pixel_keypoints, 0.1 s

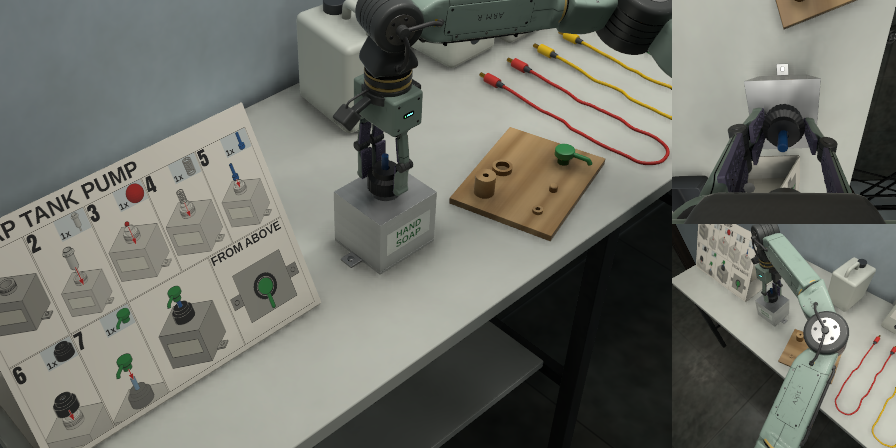R 71 -73 1398, 2 75 66, 62 51 -60, 49. Camera 1001, -2 -75 -66

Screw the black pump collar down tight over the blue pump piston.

R549317500542401503553443498
